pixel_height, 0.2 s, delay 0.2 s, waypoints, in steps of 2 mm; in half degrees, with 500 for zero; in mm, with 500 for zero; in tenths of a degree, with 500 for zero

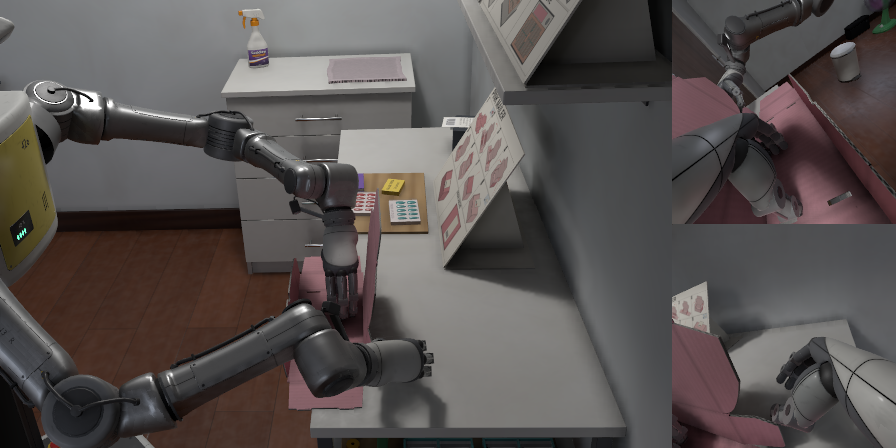R 65 811 1004, 1 64 77, 100 0 -1, 29, tips 15 28 134, 24 73 135, 6 73 135, -11 74 131. L -38 841 1216, 0 100 0, -7 0 100, 73, tips 11 -6 134, 25 -95 135, 6 -96 135, -11 -97 131. Base. Camera 1659, -2 48 88, 100 5 0

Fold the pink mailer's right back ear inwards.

R395353421499500500501t500500500i500500500m500500500r500499500 L335304403501500501484t500492500i500503500m500501500r500500500 B500500500
